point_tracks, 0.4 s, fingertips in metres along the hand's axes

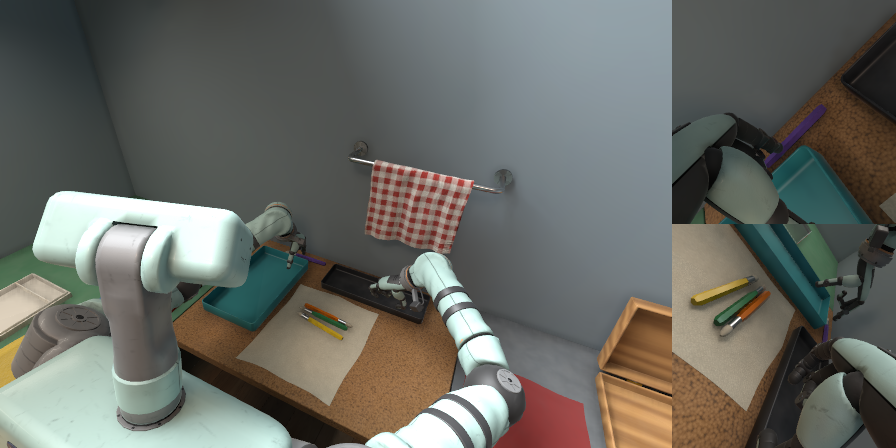R 138 212 929, 3 76 64, -83 -33 44, 30, tips 13 10 91, 13 69 91, 5 36 62. L -123 109 1091, -8 89 44, -39 38 -84, 59, tips 13 11 103, 13 -86 105, 5 -37 62. Base. Camera 1559, 4 -84 -55
0: (389.3, 271.8, 0.852)
1: (394.6, 305.9, 0.918)
2: (377.9, 297.9, 0.940)
3 thumb: (0.013, 0.010, 0.091)
4 index: (0.013, 0.069, 0.091)
5 middle: (0.005, 0.036, 0.062)
10: (297.3, 223.5, 1.038)
11: (289.7, 263.4, 1.058)
12: (301.8, 251.7, 1.125)
13 thumb: (0.013, 0.011, 0.103)
14 index: (0.013, -0.086, 0.105)
15 middle: (0.005, -0.037, 0.062)
base: (0.000, 0.000, 0.000)

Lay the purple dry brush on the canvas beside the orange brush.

0: (391.0, 272.7, 0.848)
1: (396.0, 306.8, 0.915)
2: (379.3, 298.7, 0.936)
3 thumb: (0.012, 0.010, 0.091)
10: (298.2, 223.5, 1.033)
11: (290.5, 263.5, 1.054)
12: (302.7, 251.8, 1.120)
14 index: (0.013, -0.089, 0.104)
15 middle: (0.005, -0.037, 0.061)
base: (0.011, 0.021, 0.002)
